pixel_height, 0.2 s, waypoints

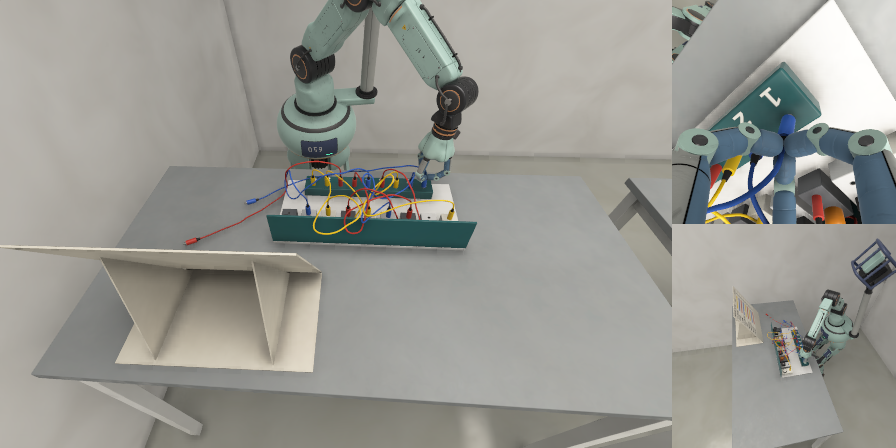R 249 609 725, -11 99 1, 26 4 -97, 2, tips 0 -10 133, 8 5 133, -7 5 134. Base. Camera 688, -2 74 67, 100 2 0

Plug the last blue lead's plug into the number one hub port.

R424179071500500500498t500504497i494496496m506496495 B500500500
